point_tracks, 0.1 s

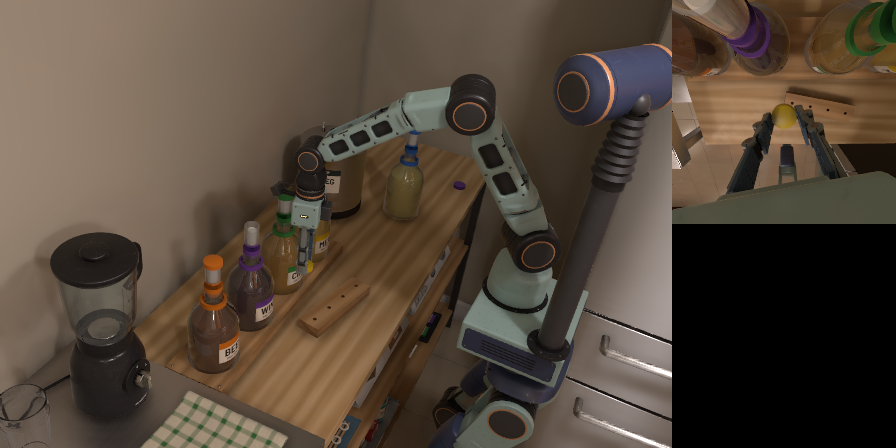R -74 84 1637, -9 83 56, 18 -53 83, 40. Base. Camera 1219, 9 -82 -56
0: (307.1, 216.3, 1.570)
1: (300.7, 266.3, 1.612)
2: (306.3, 251.6, 1.662)
base: (0.000, 0.000, 0.000)

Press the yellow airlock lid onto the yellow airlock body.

0: (309.9, 195.6, 1.595)
1: (302.7, 244.4, 1.640)
2: (309.7, 232.5, 1.683)
